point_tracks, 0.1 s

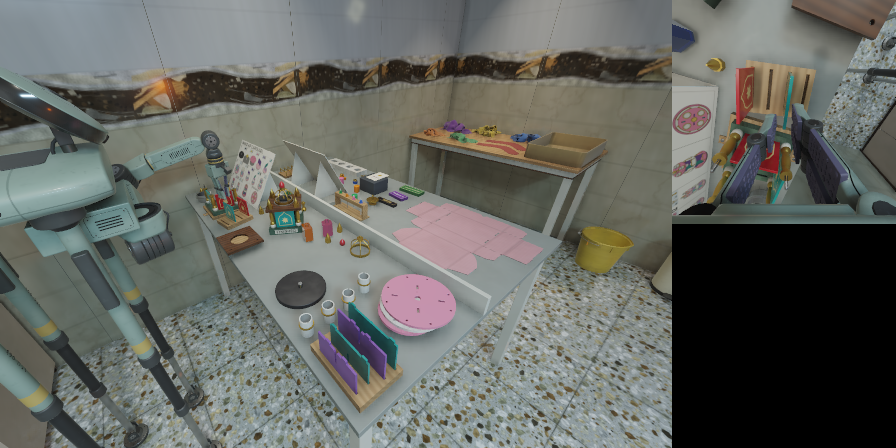R -511 -138 1286, 4 86 52, -57 44 -69, 18. Base. Camera 663, -4 -86 -51
0: (216.9, 167.8, 1.224)
1: (227.1, 191.3, 1.299)
2: (220.1, 194.4, 1.273)
base: (0.000, 0.000, 0.000)

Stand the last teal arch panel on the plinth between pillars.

0: (217.8, 170.6, 1.223)
1: (228.2, 194.1, 1.296)
2: (220.7, 197.0, 1.272)
